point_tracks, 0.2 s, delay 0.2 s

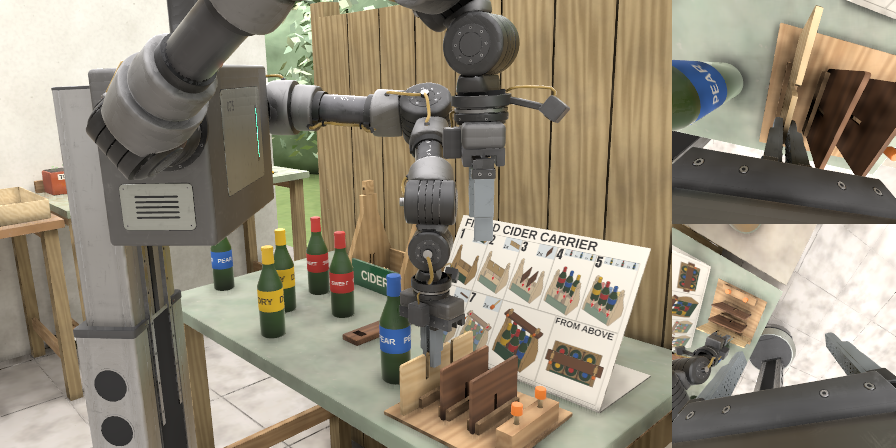R 179 -7 774, 4 97 24, -15 24 -96, 110. L 172 241 1117, 4 97 24, 67 15 -73, 6. Camera 592, -5 -97 -23
0: (479.9, 120.0, 0.746)
1: (475.7, 206.2, 0.837)
2: (482.8, 230.4, 0.712)
10: (430.3, 294.1, 1.089)
11: (436.5, 359.3, 1.108)
12: (425.3, 354.9, 1.127)

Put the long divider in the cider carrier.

0: (479.8, 119.8, 0.746)
1: (475.6, 206.1, 0.837)
2: (482.8, 230.3, 0.712)
10: (430.4, 285.6, 1.086)
11: (435.5, 350.7, 1.107)
12: (426.6, 347.4, 1.122)
